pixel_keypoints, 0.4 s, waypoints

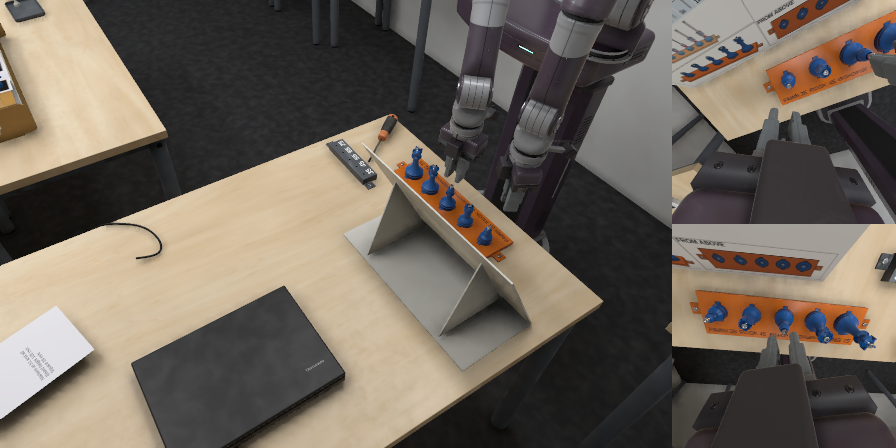R 279 -119 1210, 0 66 75, -75 -50 44, 18. L 374 -49 1108, 0 66 75, 3 -75 66, 18. Base. Camera 942, 0 -67 -75

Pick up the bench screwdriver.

R628357492 L688395491 B500500500
